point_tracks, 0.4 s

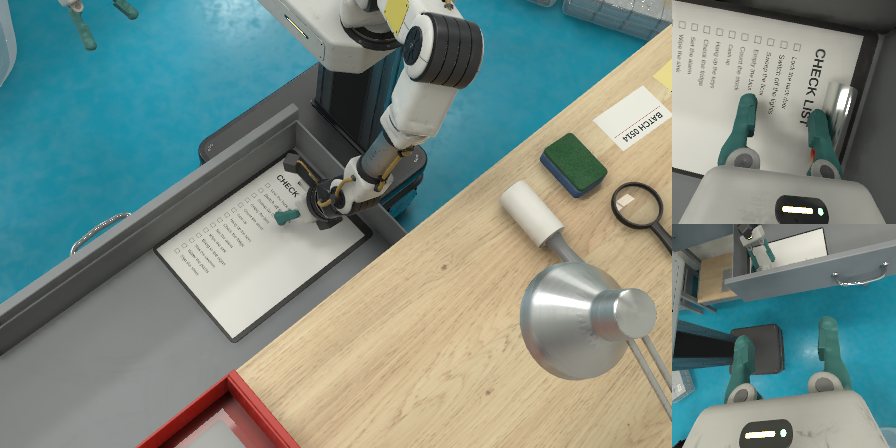R -360 -313 1453, 52 76 40, -68 65 -36, 72. L -67 -27 1596, -51 12 85, 73 -46 50, 57. Camera 2180, 7 -44 -90
0: (61.5, -38.9, 1.405)
1: (131.1, 10.6, 1.470)
2: (87.0, 43.4, 1.437)
10: (330.9, 197.6, 1.494)
11: (312.9, 197.7, 1.616)
12: (279.7, 217.6, 1.577)

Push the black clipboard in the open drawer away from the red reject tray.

0: (61.3, -38.7, 1.406)
1: (130.9, 10.8, 1.470)
2: (86.8, 43.6, 1.437)
10: (335.4, 194.3, 1.497)
11: (317.2, 194.5, 1.619)
12: (284.1, 214.3, 1.580)
